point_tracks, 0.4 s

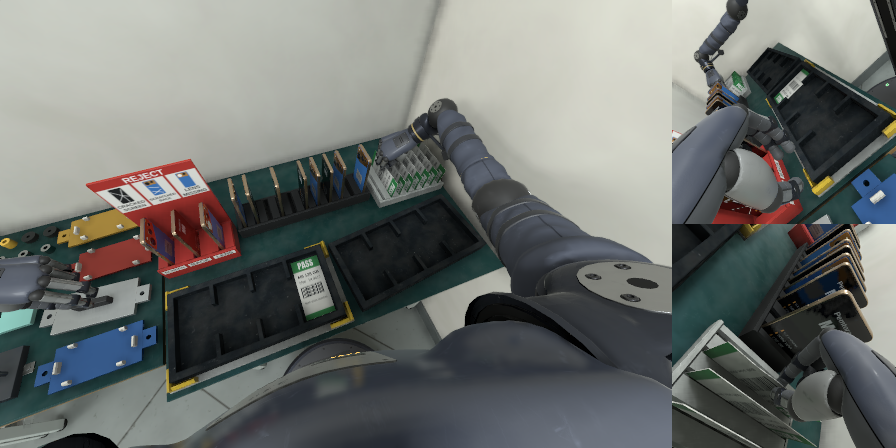R 159 -183 807, -12 31 94, -94 28 -21, 0, tips 15 43 124, 17 54 125, 6 44 71, -10 40 63, -21 39 57. L -475 142 456, 16 46 87, -97 24 5, 28, tips 15 -26 125, 23 -68 125, 6 -68 125, -10 -40 66, -21 -39 60. Base. Camera 674, 0 -52 -85
0: (397.8, 143.9, 0.694)
1: (387.1, 165.7, 0.809)
2: (381.6, 167.1, 0.805)
3: (0.015, 0.043, 0.124)
4: (0.017, 0.054, 0.125)
5: (0.006, 0.044, 0.071)
6: (-0.010, 0.040, 0.063)
7: (-0.021, 0.039, 0.057)
10: (-17.1, 284.8, 0.351)
11: (62.4, 303.9, 0.457)
12: (86.3, 298.0, 0.454)
13: (0.015, -0.026, 0.125)
14: (0.023, -0.068, 0.125)
15: (0.006, -0.068, 0.125)
16: (-0.010, -0.040, 0.066)
17: (-0.021, -0.039, 0.060)
base: (0.000, 0.000, 0.000)

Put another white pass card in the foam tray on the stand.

0: (400.9, 136.1, 0.655)
1: (389.3, 160.2, 0.770)
2: (383.5, 161.7, 0.766)
3: (0.016, 0.053, 0.120)
4: (0.018, 0.043, 0.121)
5: (0.006, 0.044, 0.066)
6: (-0.010, 0.040, 0.059)
7: (-0.021, 0.039, 0.054)
10: (-17.3, 284.9, 0.351)
11: (62.2, 304.0, 0.457)
12: (86.3, 298.0, 0.454)
